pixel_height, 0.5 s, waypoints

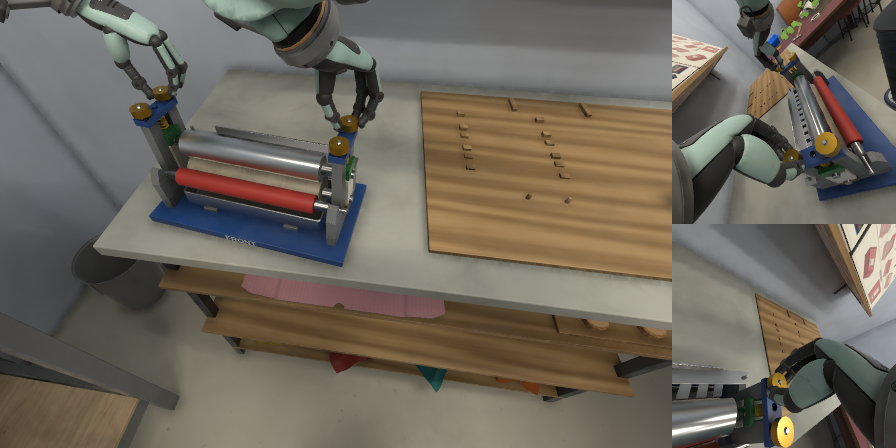R 15 227 352, 5 100 -2, 82 -3 57, 16, tips 15 27 103, 18 55 105, 3 54 105. L -252 227 430, 1 100 0, -100 1 -9, 15, tips 20 -25 104, 17 -54 105, 4 -52 103. Base. Head 0 34. Camera 402, 0 78 62, 100 0 0

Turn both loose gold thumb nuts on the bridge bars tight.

R348119175500500500504t500497500i500502500m500502500 L161087175500500500505t500502500i500497500m499498500 B500500500
